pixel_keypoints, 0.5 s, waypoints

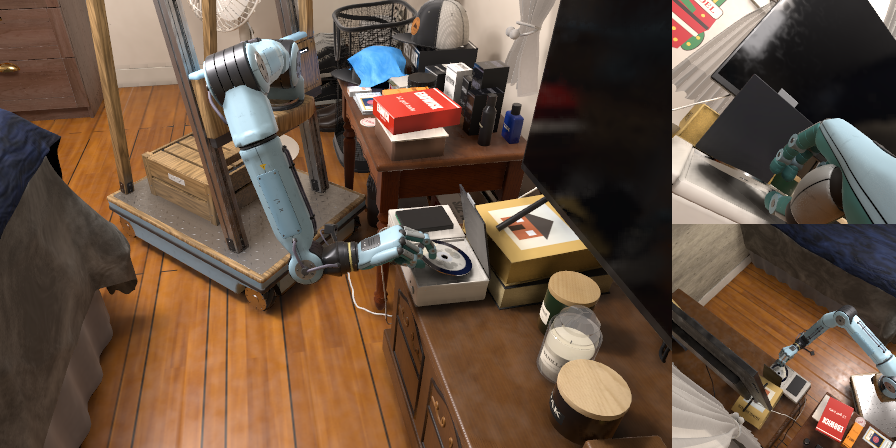R 179 66 1066, 87 39 30, 49 -70 -52, 17, tips 15 30 124, 24 62 126, 6 62 125, -10 40 61, -22 40 55. Camera 778, 0 -80 -59

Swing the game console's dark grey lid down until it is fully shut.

R534496477569552492586530489t500492500i500508500m500508500r500500503l501499505
